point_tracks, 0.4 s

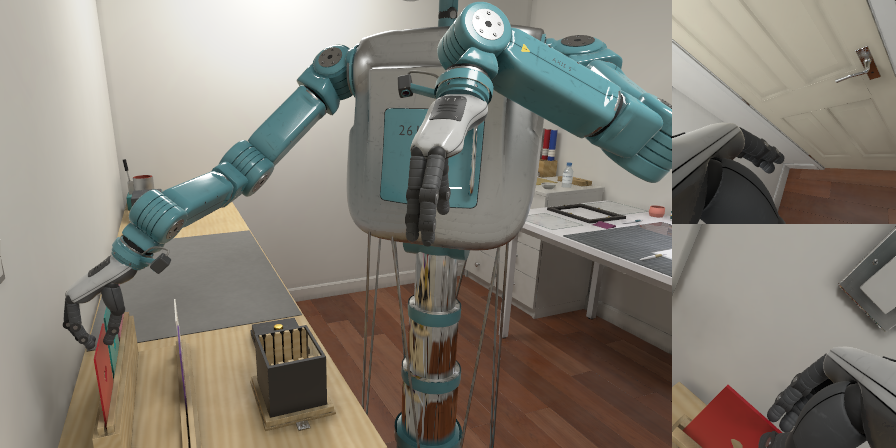R -387 186 776, -3 96 26, -94 5 -32, 11, tips 15 32 124, 21 58 126, 4 59 126. L 110 -8 547, 1 96 28, 42 -26 87, 96, tips 15 12 123, 21 -106 124, 4 -106 125. Base. Camera 635, -1 -96 -28
0: (89.5, 267.9, 0.745)
1: (107.5, 336.0, 0.781)
2: (86.2, 338.5, 0.771)
3: (0.015, 0.032, 0.124)
4: (0.021, 0.058, 0.126)
5: (0.004, 0.059, 0.126)
10: (436.2, 108.5, 0.513)
11: (442.3, 204.6, 0.598)
12: (417.3, 229.7, 0.497)
13: (0.015, 0.012, 0.123)
14: (0.021, -0.106, 0.124)
15: (0.004, -0.106, 0.125)
base: (0.000, 0.000, 0.000)

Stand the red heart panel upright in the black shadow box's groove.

0: (89.9, 270.1, 0.746)
1: (104.0, 338.4, 0.781)
2: (90.4, 340.0, 0.774)
3: (0.016, 0.040, 0.125)
4: (0.021, 0.051, 0.126)
5: (0.004, 0.052, 0.126)
10: (436.1, 108.7, 0.514)
11: (442.2, 204.7, 0.598)
12: (417.2, 229.8, 0.497)
